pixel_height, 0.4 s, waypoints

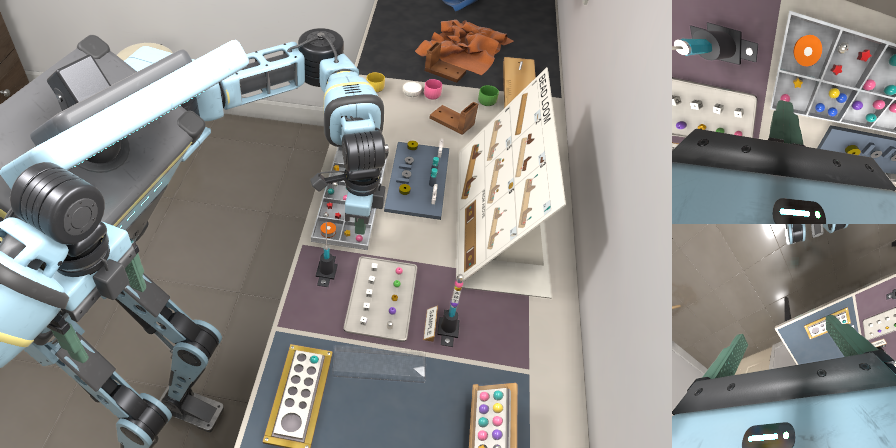R -292 694 478, 0 100 0, 42 0 91, 110. L 54 982 899, 1 100 0, 19 0 98, 0. Base. Camera 1031, 0 73 68, 100 0 0

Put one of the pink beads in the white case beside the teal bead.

R108315337 L359233031 B500500500
